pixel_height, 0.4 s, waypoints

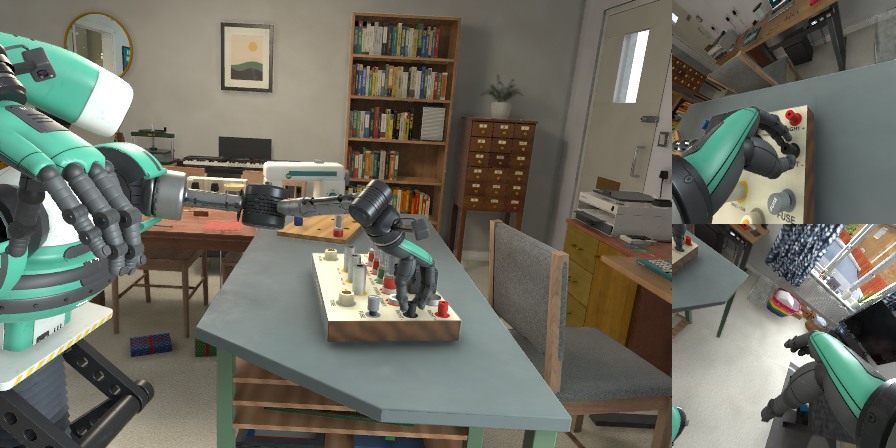R -236 147 441, 1 100 0, 99 -1 -15, 96, tips 15 -12 123, 21 106 124, 4 106 125, -13 107 122, -28 104 102. L 160 359 866, 0 100 -2, -81 -1 -59, 21, tips 15 -29 125, 24 -65 125, 7 -65 125, -10 -40 63, -22 -39 57. Base. Camera 433, 1 24 97, 100 -5 0

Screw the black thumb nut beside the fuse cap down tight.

R073249286 L410302073502440502479t500494500i500506500m500505500r500500503l501500503 B500500500
